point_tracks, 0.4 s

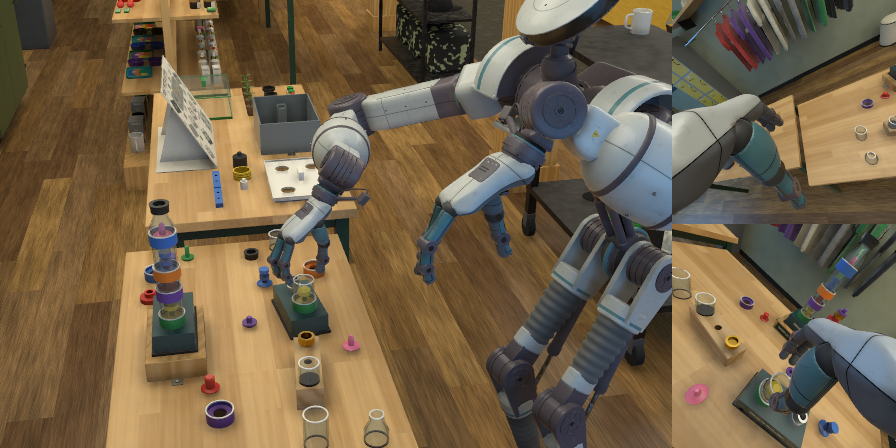R -75 107 1924, 1 90 44, -87 23 -43, 65, tips 21 15 153, 34 100 154, 9 100 154. L 195 50 1267, 0 90 45, 90 -20 39, 119, tips 22 14 152, 30 -130 154, 6 -130 154. Base. Camera 1123, -1 -89 -45
0: (300.5, 222.7, 1.872)
1: (318.4, 265.2, 1.943)
2: (285.6, 274.4, 1.906)
3: (0.021, 0.015, 0.153)
4: (0.034, 0.100, 0.154)
5: (0.009, 0.100, 0.154)
10: (469.4, 183.2, 1.213)
11: (502.0, 246.6, 1.294)
12: (424.4, 266.0, 1.240)
13: (0.022, 0.014, 0.152)
14: (0.030, -0.130, 0.154)
15: (0.006, -0.130, 0.154)
base: (0.000, 0.000, 0.000)

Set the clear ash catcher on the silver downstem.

0: (301.9, 236.7, 1.796)
1: (319.6, 279.3, 1.871)
2: (287.2, 291.0, 1.827)
4: (0.034, 0.101, 0.154)
5: (0.009, 0.101, 0.154)
10: (469.1, 184.1, 1.213)
11: (501.8, 247.4, 1.293)
12: (424.1, 267.0, 1.240)
